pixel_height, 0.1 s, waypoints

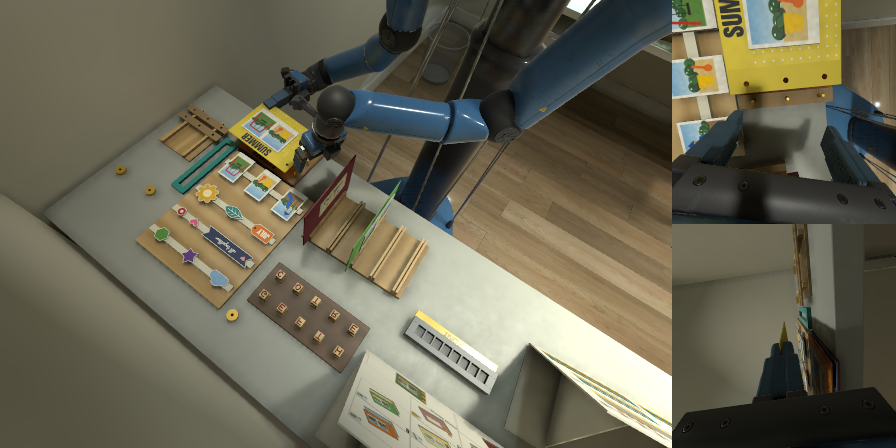R -131 732 745, -72 -1 -69, -4 100 4, 1. L 4 700 546, -16 97 21, 80 0 60, 94. Base. Camera 788, 7 89 46, 100 -8 0

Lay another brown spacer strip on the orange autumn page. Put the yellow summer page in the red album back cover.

R272107055499499500499 L315156088501499499500 B500500500
